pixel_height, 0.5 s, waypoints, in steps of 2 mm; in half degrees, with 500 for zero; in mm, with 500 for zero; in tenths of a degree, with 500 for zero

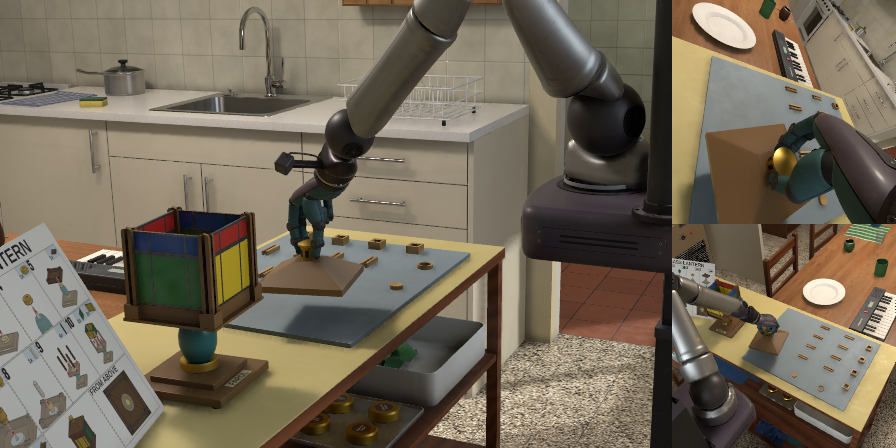R -58 472 1630, 0 100 1, -51 -1 86, 23, tips 15 28 124, 24 65 125, 6 65 125, -10 41 57, -22 41 52. Base. Camera 1460, -1 26 97, 100 3 0

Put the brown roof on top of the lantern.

R284183555500503500485t502522493i499489497m499488495r500502499l500501499
